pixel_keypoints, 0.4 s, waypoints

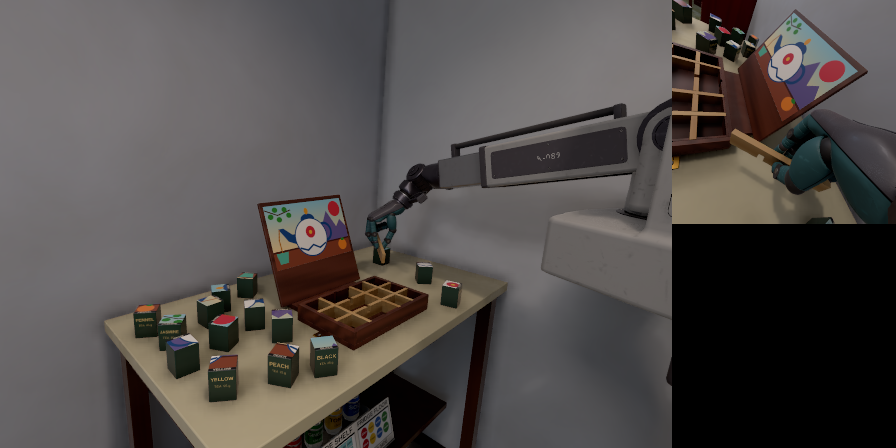R 127 61 1085, -6 99 14, -100 -6 -4, 5, tips 15 36 121, 24 56 121, 6 56 122, -8 28 65, -17 31 57. Base. Camera 390, 4 -97 -22

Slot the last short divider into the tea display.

R530492356535561352530563344t501511496i499495498m499495497r500500499l500500501 B500500500
